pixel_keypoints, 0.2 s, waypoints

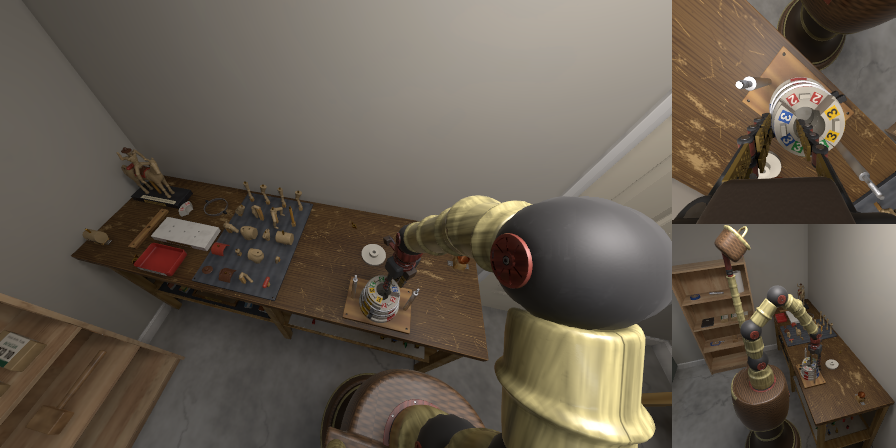R 200 208 840, 0 61 79, -87 39 -29, 41. Base. Head 16 52. Camera 1766, 0 -61 -79

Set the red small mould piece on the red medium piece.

R563561494 B500500500
